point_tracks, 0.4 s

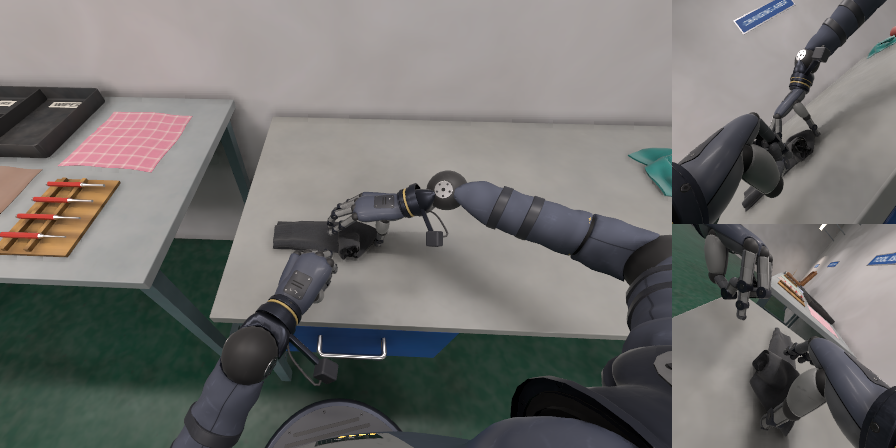R 43 27 662, -32 55 77, -94 -29 -19, 96, tips 15 -10 123, 21 103 125, 4 104 125, -13 105 121, -28 103 103. L -8 91 568, 30 3 95, -35 93 9, 0, tips 21 -44 80, 18 -48 125, 6 -43 75, -10 -40 66, -22 -38 60. Base. Head -12 52. Camera 1374, 0 -62 -79
0: (376.9, 203.0, 0.569)
1: (377.3, 241.8, 0.673)
2: (330.0, 227.6, 0.651)
3: (0.015, -0.010, 0.123)
4: (0.021, 0.103, 0.125)
5: (0.004, 0.104, 0.125)
6: (-0.013, 0.105, 0.121)
7: (-0.028, 0.103, 0.103)
10: (306.8, 279.2, 0.454)
11: (329.1, 274.2, 0.569)
12: (332.7, 264.7, 0.567)
13: (0.021, -0.044, 0.080)
14: (0.018, -0.048, 0.125)
15: (0.006, -0.043, 0.075)
16: (-0.010, -0.040, 0.066)
17: (-0.022, -0.038, 0.060)
base: (0.000, 0.000, 0.000)
head: (-0.209, 0.907)

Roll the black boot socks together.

0: (376.3, 203.5, 0.571)
1: (374.7, 241.5, 0.673)
2: (331.9, 228.6, 0.654)
3: (0.015, 0.002, 0.124)
4: (0.021, 0.096, 0.125)
5: (0.004, 0.096, 0.125)
6: (-0.013, 0.096, 0.121)
7: (-0.028, 0.099, 0.106)
10: (306.6, 279.3, 0.454)
11: (329.0, 274.2, 0.569)
12: (332.6, 264.8, 0.567)
13: (0.021, -0.045, 0.080)
14: (0.017, -0.048, 0.124)
15: (0.006, -0.043, 0.074)
17: (-0.023, -0.038, 0.060)
head: (-0.207, 0.906)
